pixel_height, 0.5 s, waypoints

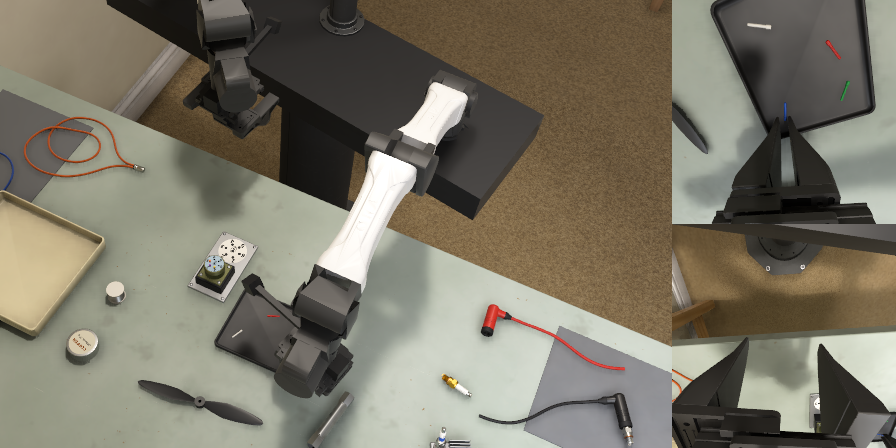R -67 1115 993, 3 100 3, 83 -1 -56, 75. L 15 1208 566, -7 100 4, 61 2 79, 10. Camera 1225, 6 82 56, 100 -8 0

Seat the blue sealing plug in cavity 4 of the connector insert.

R248108110 L286356016501500500500
